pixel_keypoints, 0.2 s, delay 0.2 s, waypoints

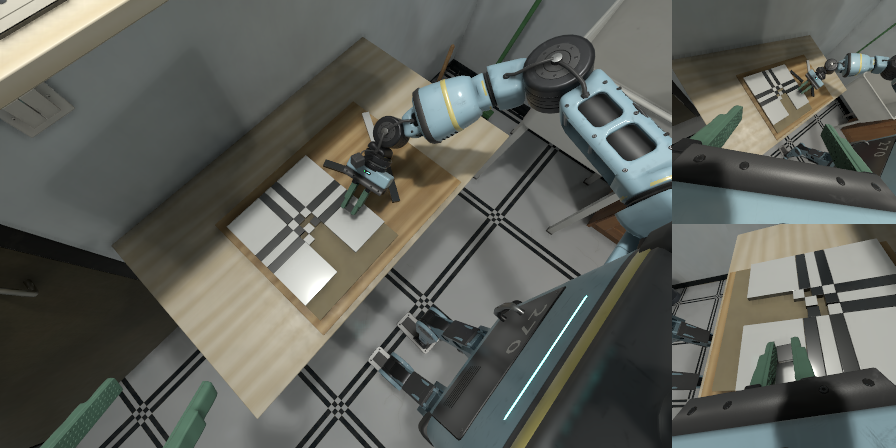R 37 -44 790, -44 79 43, -80 -56 21, 21. L -186 176 313, 17 -47 87, 97 -10 -24, 110. Base. Camera 806, -1 -32 -95

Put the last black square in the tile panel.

R511450492492510496483499495 L199918500372759501268751498 B500500500
